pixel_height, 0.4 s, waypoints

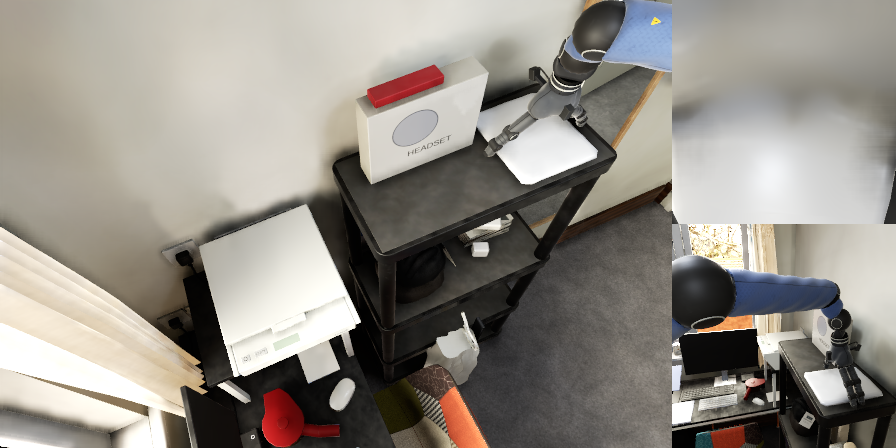R 385 829 732, -5 99 12, 93 0 37, 152, tips 0 -119 157, 15 118 161, -15 119 160. Camera 1080, -9 84 53, 99 10 0

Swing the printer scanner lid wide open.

R538128288501501501500t500518514i500484511m500484510
